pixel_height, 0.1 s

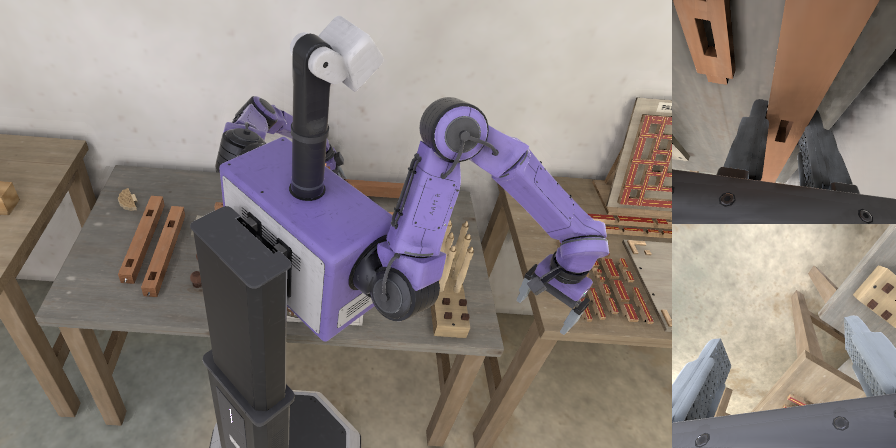R 496 886 689, 0 100 0, -68 0 73, 94. L 105 1216 1470, 51 86 -2, 4 0 100, 28. Base. Camera 1276, 5 69 72, 100 -7 0

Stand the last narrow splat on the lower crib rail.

R544310390 L341185043500500500472 B500500500
